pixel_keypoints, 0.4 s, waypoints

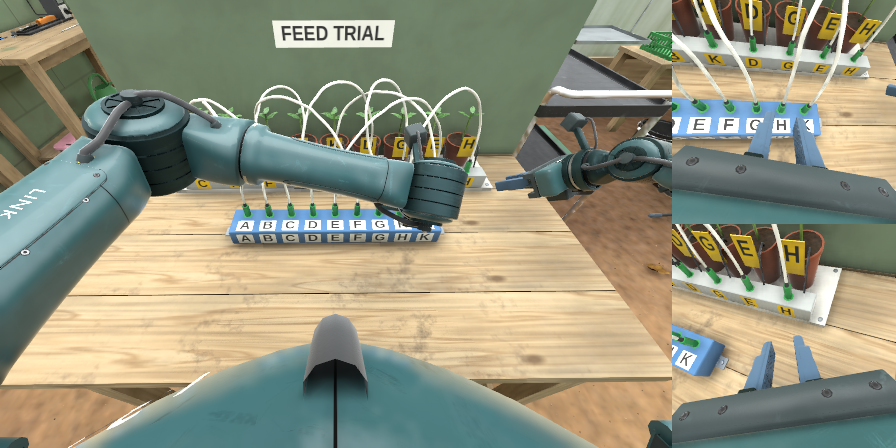R 369 -88 596, -36 1 93, 86 -39 33, 25. L 133 -44 511, 13 -4 99, 98 14 -12, 25. Base. Head 0 48. Camera 481, 0 -67 -74

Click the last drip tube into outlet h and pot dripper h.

R766427329679457363694443367 L554458394562473420535465421 B500500500 E500499
